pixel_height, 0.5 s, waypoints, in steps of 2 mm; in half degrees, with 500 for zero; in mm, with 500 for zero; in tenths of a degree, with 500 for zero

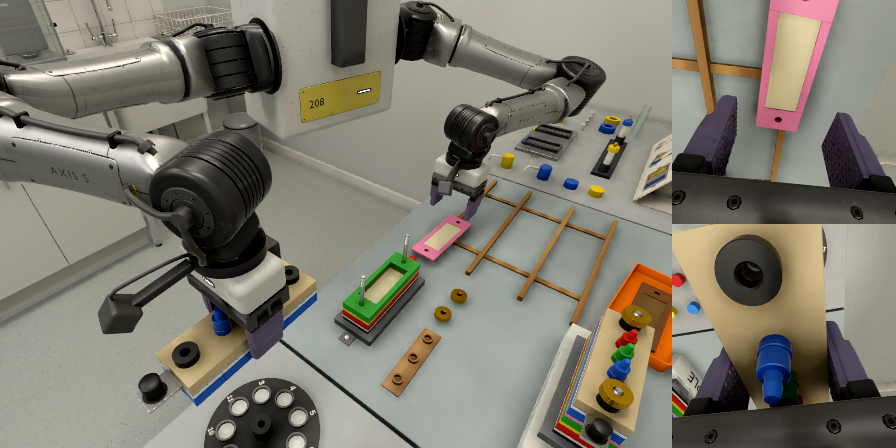R -98 339 261, 0 100 0, -77 0 64, 56. L 252 469 670, 0 100 0, -73 0 68, 70. Base. Camera 1418, 0 62 79, 100 0 0

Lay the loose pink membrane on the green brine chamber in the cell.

R244321540500500500490 L445230438500500500500 B500500500
